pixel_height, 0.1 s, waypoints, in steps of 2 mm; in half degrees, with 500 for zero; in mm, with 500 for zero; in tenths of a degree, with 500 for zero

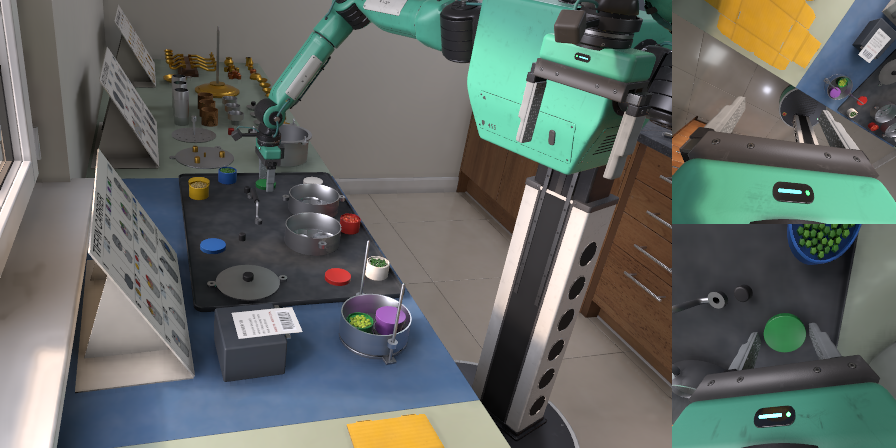R -131 726 1647, 0 100 1, -35 -1 94, 72. L 294 217 670, 0 100 0, -60 0 80, 110. Base. Camera 1504, 5 46 89, 99 -10 0

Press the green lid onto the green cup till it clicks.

R265181389499500499447 L567148643500500500500 B500500500
